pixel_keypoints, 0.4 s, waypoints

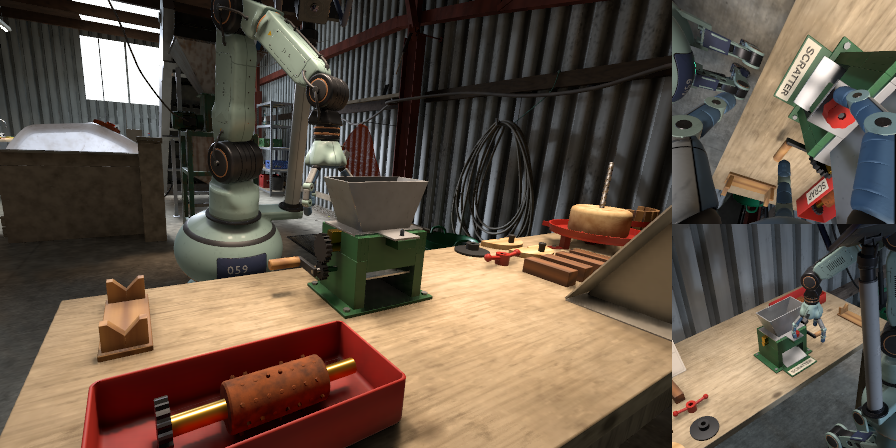R -27 -44 820, -4 97 22, 49 21 -84, 120, tips 0 -67 146, 64 30 146, -58 34 147. Base. Camera 314, 5 -97 -22

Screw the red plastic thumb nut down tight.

R491395474478467469502482482t500500500i488501501m499500500 B500500500
